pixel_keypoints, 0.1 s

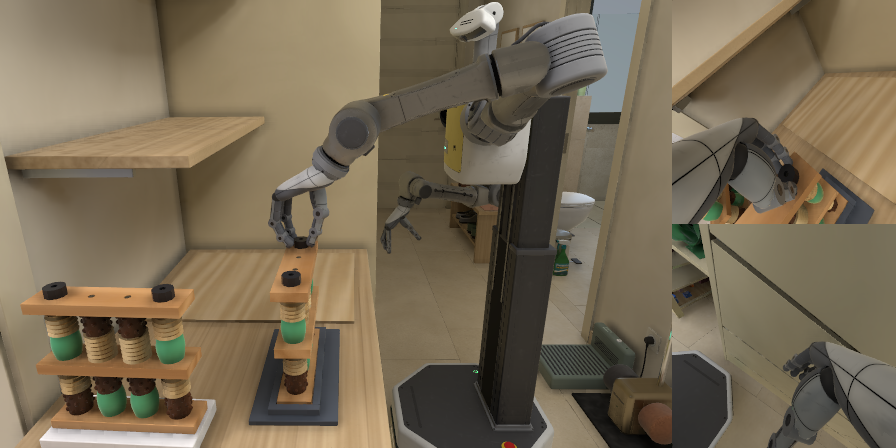R 256 75 1712, 39 88 29, -92 37 12, 104, tips 9 -10 133, 25 112 135, 7 113 135, -11 113 131. L -63 26 835, 1 95 31, 94 10 -33, 20, tips 16 -33 134, 25 -70 136, 6 -69 135, -11 -63 131. Base. Camera 1400, -1 -95 -31

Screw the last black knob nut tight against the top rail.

R555486500581519500551537500i500500500m500500500r500500500 L463424500470521499460517502t501480493i498515495m500506498r500500500 B500500500
